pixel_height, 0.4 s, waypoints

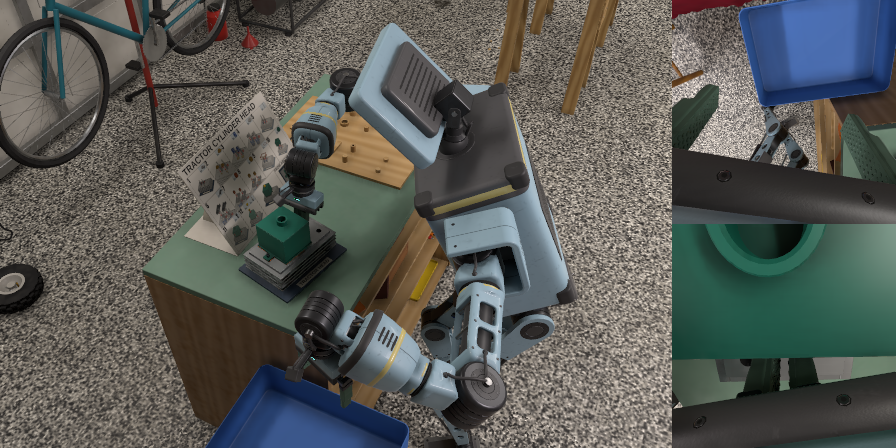R -143 1298 1310, -8 99 -9, -87 -2 49, 9. L -62 1142 714, 0 100 0, -66 0 75, 110. Base. Camera 1399, -3 70 71, 100 4 0

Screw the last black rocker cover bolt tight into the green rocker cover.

R301225101493590492491 L324380257 B500500500
